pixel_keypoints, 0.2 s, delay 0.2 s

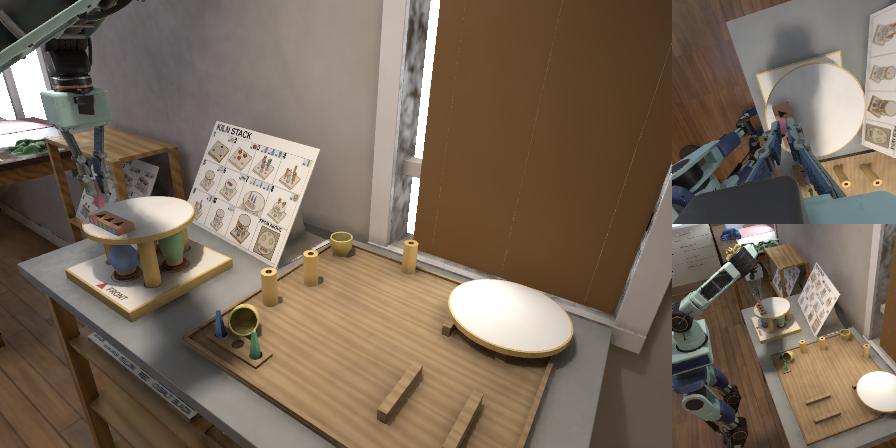R -481 -79 847, -2 91 42, 58 -33 75, 11. Base. Camera 539, 2 -90 -44

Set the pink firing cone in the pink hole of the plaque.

R246352505255443510266439500 B500500500
